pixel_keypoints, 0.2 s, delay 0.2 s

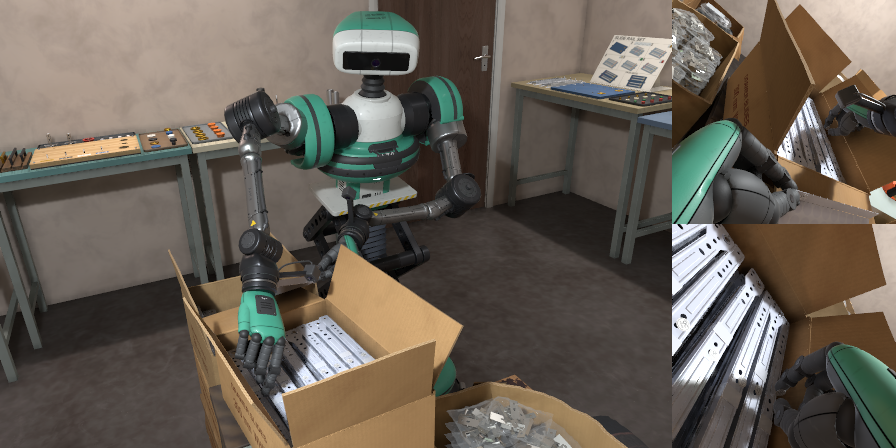R -130 253 915, -27 96 12, 40 22 -89, 0, tips 19 54 118, 21 80 128, 6 44 74, -10 41 66, -21 39 60. L -40 110 1157, -79 46 -41, -59 -39 70, 0, tips 15 -43 124, 17 -52 125, 7 -45 63, -10 -43 56, -22 -42 51. Base. Camera 1483, -5 -92 -40

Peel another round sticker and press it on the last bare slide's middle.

R442628487418716504422726505t500500500i500499500m500500500l500500499 L524537500477574500483580500t503476489i505527486r500501501l501500501 B500500500
